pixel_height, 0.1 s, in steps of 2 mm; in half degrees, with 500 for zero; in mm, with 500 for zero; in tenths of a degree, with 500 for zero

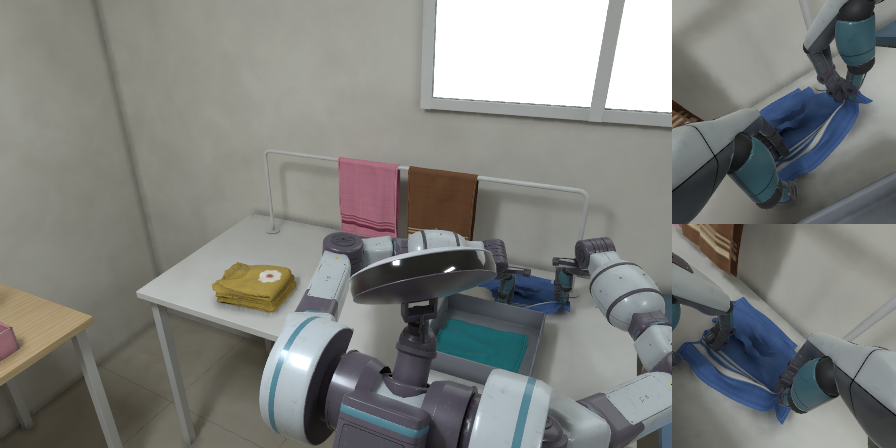R 674 967 1363, -5 100 -4, 14 5 99, 0, tips 20 49 154, 30 65 155, 6 65 154. L 504 995 1390, 4 100 -5, -45 -2 -89, 44, tips 21 -26 153, 30 -90 155, 6 -90 154. Base. Camera 1816, -2 44 90, 100 4 0

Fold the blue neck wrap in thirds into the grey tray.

R561297424t503520493i499487494m500495498 L503302409500500500500t500500500i500500500m500498502 B500500500
